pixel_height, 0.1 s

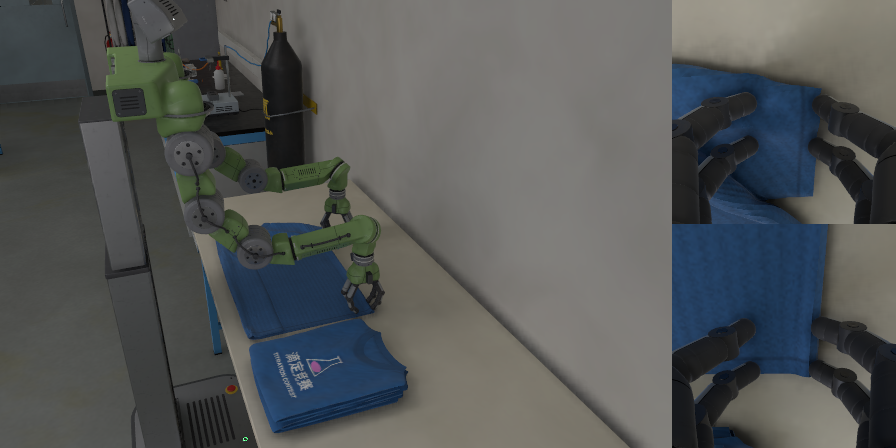R 75 960 1345, 0 100 0, 94 0 34, 39, tips 18 -28 147, 18 27 146, -18 27 146, -18 -27 146. L 1 961 1801, 0 100 0, 96 0 -29, 39, tips 18 27 147, 18 -28 147, -18 -28 147, -18 28 147. Base. Camera 982, 0 46 89, 100 0 0

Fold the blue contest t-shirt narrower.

R362304017t500500500i500500500m500500500r500500500 L337233017500500500499t500499500i500500500m500500500r500500500
